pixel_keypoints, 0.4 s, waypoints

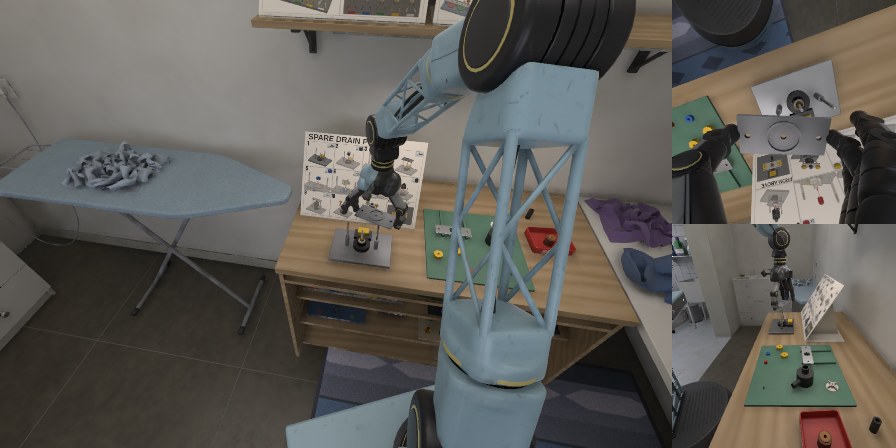R 121 -30 974, 0 71 71, -85 -37 37, 114, tips 0 -70 176, 30 95 176, 0 67 178, -30 95 177. Camera 1639, 0 -70 -71

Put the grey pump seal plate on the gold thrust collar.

R531439506547490521509481492t500515501i500500500m500475500r500500500
